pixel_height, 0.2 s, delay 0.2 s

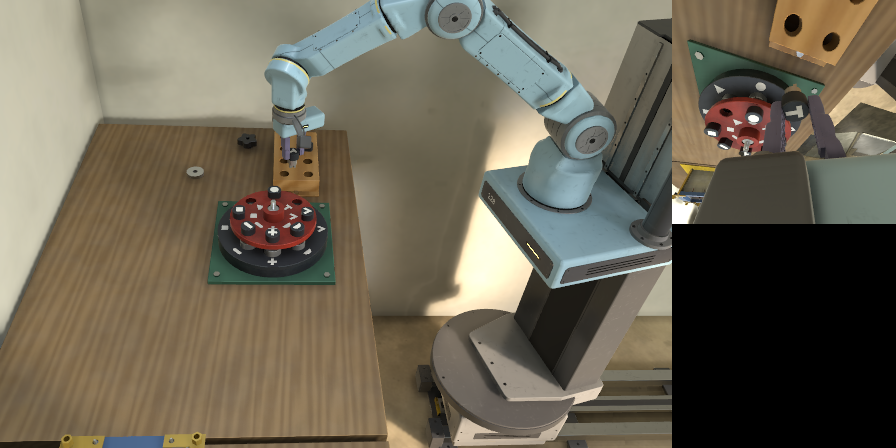R -51 746 1095, 0 100 1, 82 0 57, 24. Camera 880, 5 65 76, 100 -7 0

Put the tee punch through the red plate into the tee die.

R293179131499475499476
